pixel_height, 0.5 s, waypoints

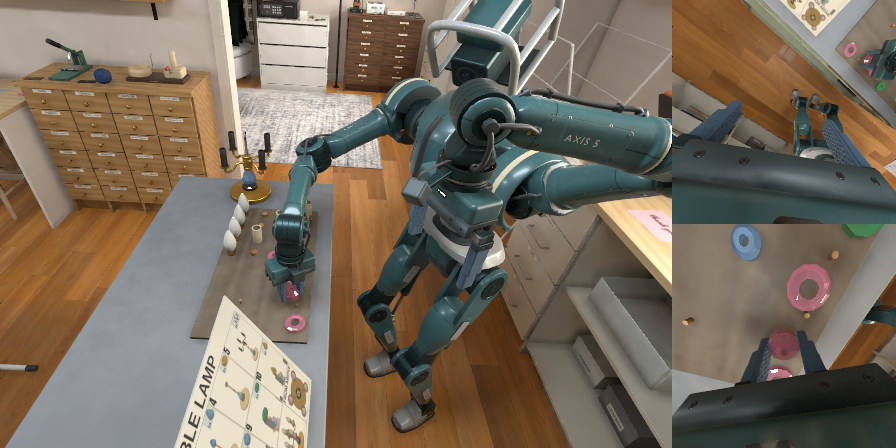R -73 730 638, 0 100 0, 85 0 53, 36. L 170 362 406, 0 100 0, -40 0 92, 110. Base. Camera 763, 3 62 79, 100 -5 0

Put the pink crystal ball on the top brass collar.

R286263099501492500465 L438250402 B500500500
